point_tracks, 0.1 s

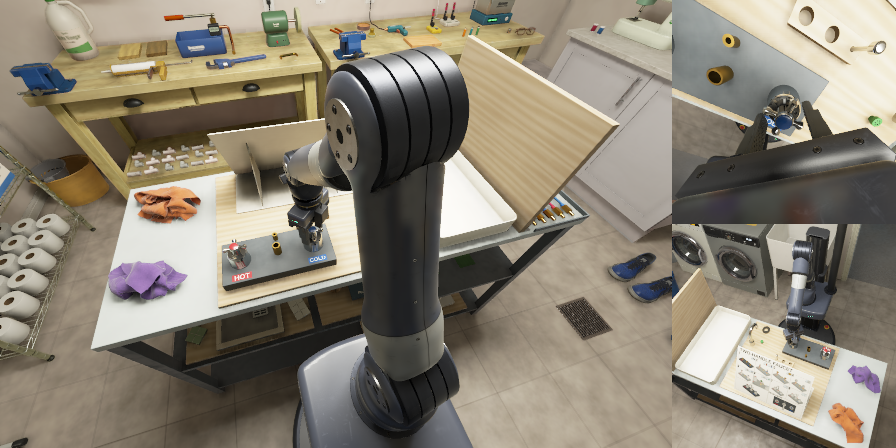R -63 21 725, 1 62 79, 49 -69 53, 52. Base. Head -17 52. Camera 682, 0 -62 -79
0: (307.3, 199.9, 0.630)
1: (303.7, 240.8, 0.705)
2: (318.5, 221.5, 0.744)
base: (0.000, 0.000, 0.000)
head: (-0.300, 0.903)

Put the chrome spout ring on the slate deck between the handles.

0: (306.6, 195.6, 0.621)
1: (303.0, 237.7, 0.696)
2: (318.0, 218.5, 0.735)
base: (0.000, 0.000, 0.001)
